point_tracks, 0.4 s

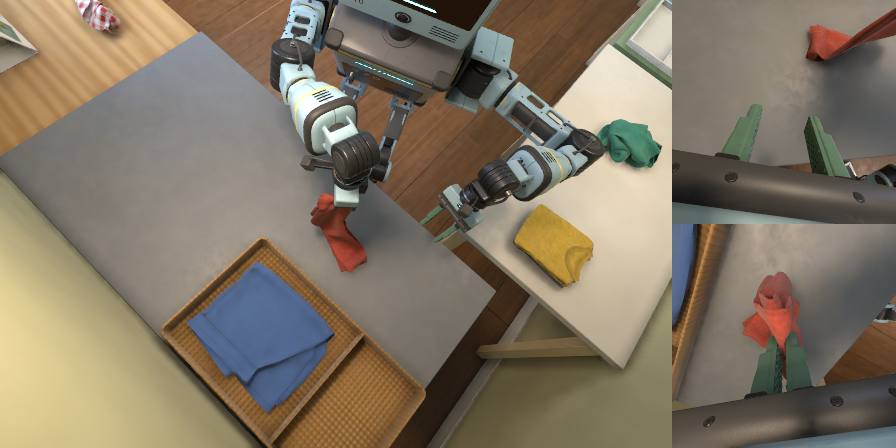R 8 -54 898, -13 35 93, 1 -94 35, 6. L 249 15 1000, -58 56 59, -54 -81 23, 45. Base. Camera 1041, 14 -34 -93
0: (346.7, 176.1, 0.787)
1: (338.3, 205.0, 0.893)
2: (338.3, 194.7, 0.903)
10: (467.1, 201.3, 0.929)
11: (423.4, 218.6, 1.007)
12: (438.5, 238.9, 0.992)
base: (0.000, 0.000, 0.000)

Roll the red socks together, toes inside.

0: (346.7, 176.1, 0.787)
1: (338.3, 204.3, 0.894)
2: (338.3, 195.3, 0.902)
10: (458.2, 200.1, 0.937)
11: (412.5, 212.8, 1.010)
12: (426.2, 233.8, 1.005)
